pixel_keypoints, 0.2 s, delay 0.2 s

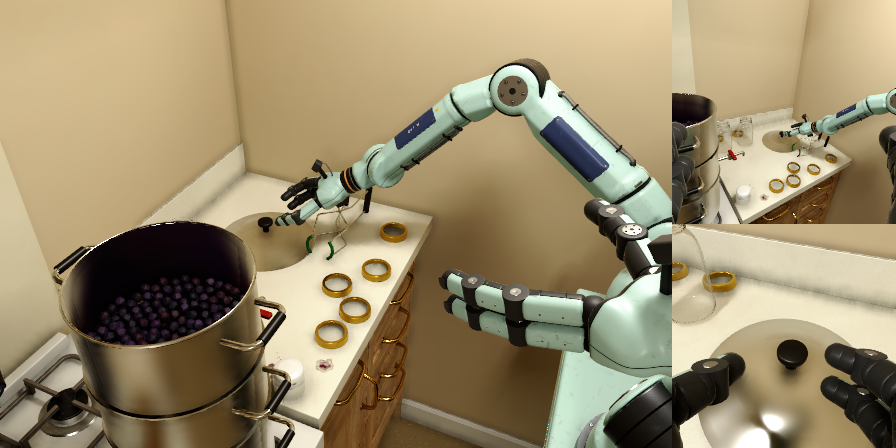R -122 -36 1492, -83 35 43, 17 -58 80, 65, tips 0 -44 177, 15 43 178, -15 43 178. L 195 29 583, -46 -36 81, 85 -44 29, 152, tips 0 92 177, 15 -91 178, -15 -91 178. Camera 951, -1 -81 -58

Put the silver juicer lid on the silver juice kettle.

R481460512438500510447471513t500500501i500500501m500500501 L802630500
